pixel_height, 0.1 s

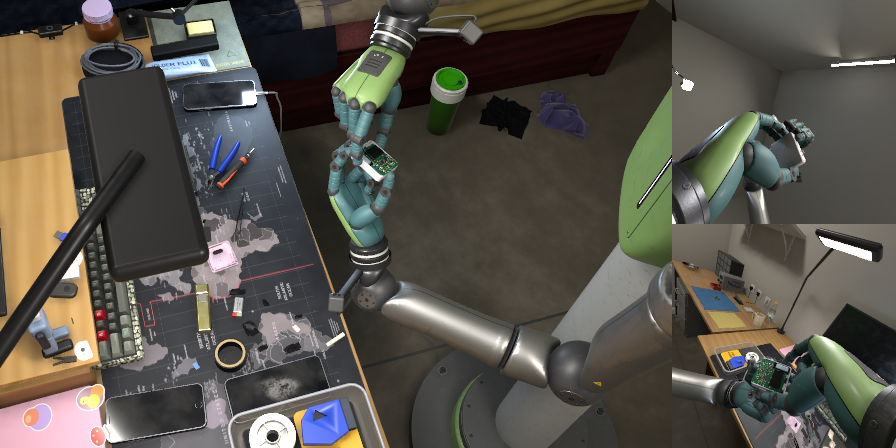R 101 801 656, -1 92 -40, -58 -33 -74, 29, tips 15 17 124, 15 76 126, 6 45 63, -10 42 56, -22 41 51. L 109 818 640, 34 -93 14, 74 17 -65, 48, tips 15 -19 124, 24 -82 125, 6 -82 125, -10 -40 59, -21 -40 53. Camera 1144, 6 83 55, 100 -7 0

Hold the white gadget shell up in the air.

R368148343500500500504t500497500i500503500m500500501r500500500l501499501 L373165326500500500485t503466489i499519497m499518496r500499498l500499498
